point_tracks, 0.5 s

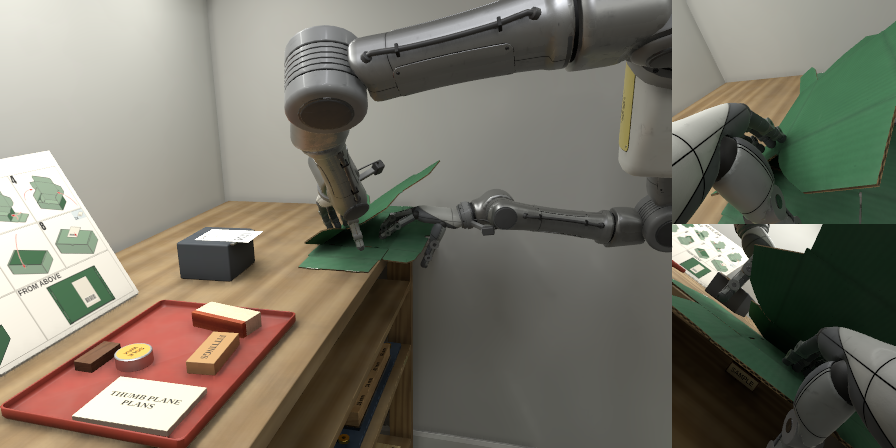R 161 58 1297, -58 76 28, -81 -59 -7, 104, tips 9 -11 133, 25 111 135, 7 112 135, -11 113 131. L 34 18 1204, 32 82 47, 37 35 -86, 104, tips 9 10 133, 26 -109 136, 7 -113 135, -11 -113 131. Base. Camera 1226, -4 -96 -26
0: (435.9, 208.3, 1.263)
1: (424.4, 263.0, 1.301)
2: (382.5, 232.2, 1.293)
3: (0.009, -0.011, 0.133)
4: (0.025, 0.111, 0.135)
5: (0.007, 0.112, 0.135)
6: (-0.011, 0.113, 0.131)
10: (332.7, 184.4, 1.147)
11: (362.1, 242.1, 1.151)
12: (339.9, 221.3, 1.257)
13: (0.009, 0.010, 0.133)
14: (0.026, -0.109, 0.136)
15: (0.007, -0.113, 0.135)
16: (-0.011, -0.113, 0.131)
base: (0.000, 0.000, 0.000)

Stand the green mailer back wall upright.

0: (429.4, 203.3, 1.263)
1: (426.9, 258.0, 1.298)
2: (384.3, 237.6, 1.297)
3: (0.008, -0.010, 0.133)
4: (0.025, 0.098, 0.138)
5: (0.007, 0.101, 0.137)
10: (295.0, 191.4, 1.146)
11: (354.3, 215.4, 1.160)
12: (323.8, 212.6, 1.259)
14: (0.026, -0.096, 0.138)
